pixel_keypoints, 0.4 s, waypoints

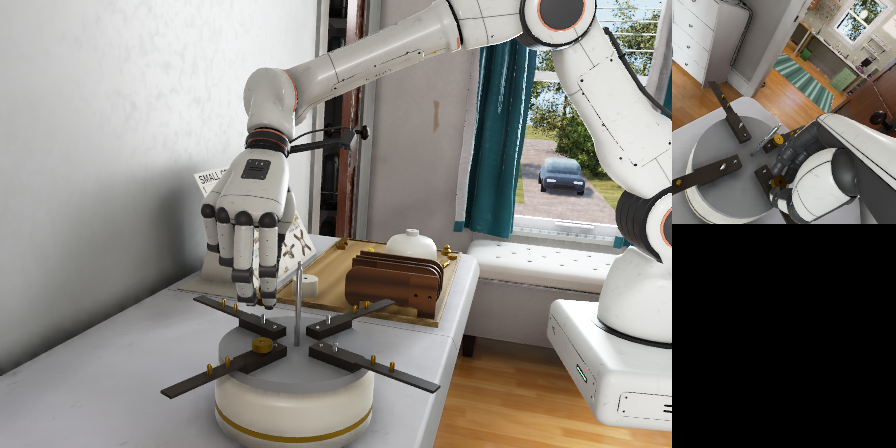R -100 91 823, -5 97 23, -15 22 -96, 14, tips 20 48 177, 34 83 178, 8 83 177, -14 61 79, -31 60 72. Base. Camera 432, 5 -97 -23

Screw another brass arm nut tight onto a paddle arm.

R431489495430612486426620501t500514496i498491497m500493497r500500500l501499501 B500500500
